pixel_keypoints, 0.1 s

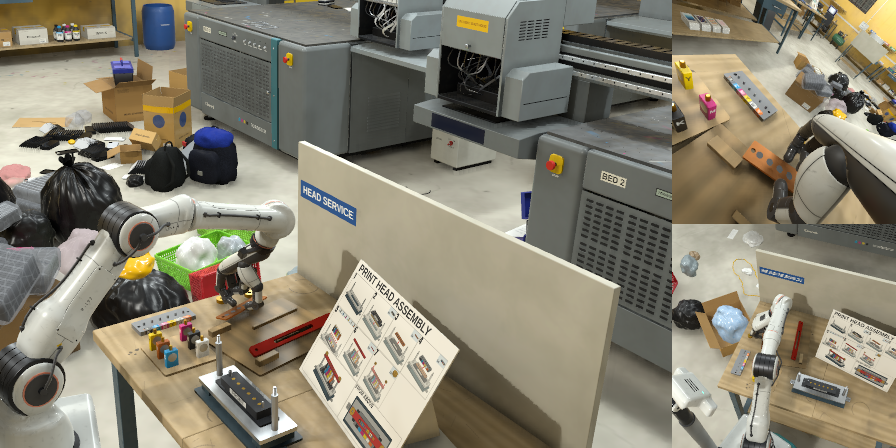R -247 223 2121, 8 95 30, -80 -12 59, 18, tips 24 38 154, 25 93 157, 9 62 97, -14 59 86, -30 57 78. Base. Camera 1055, 3 -92 -39

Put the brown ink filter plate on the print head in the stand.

R400554483409621485402618481t500506499i501494498m500501499r499500499l500500499 B500500500
